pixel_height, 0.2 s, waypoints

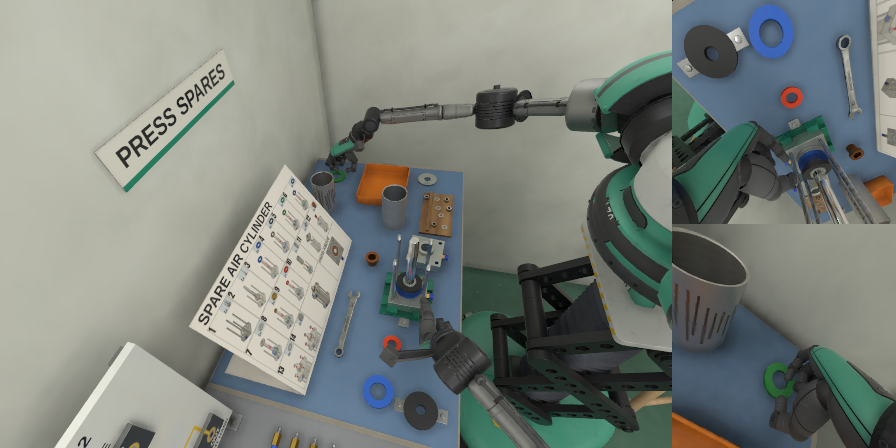R -46 704 876, 0 100 -1, -97 1 26, 12, tips 18 28 106, 17 66 108, 6 43 74, -10 40 66, -22 39 59. L 124 643 322, 4 24 97, 2 -97 24, 7, tips 16 -31 125, 16 -62 126, 7 -43 74, -10 -40 66, -21 -38 60. Base. Camera 729, -7 74 67, 100 10 0

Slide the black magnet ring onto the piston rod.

R342171025500500500499i500500500m500500500r500501499l500500499 L422308086500501499501t500500500i500499500m500500500r500499499l500500499 B500500500
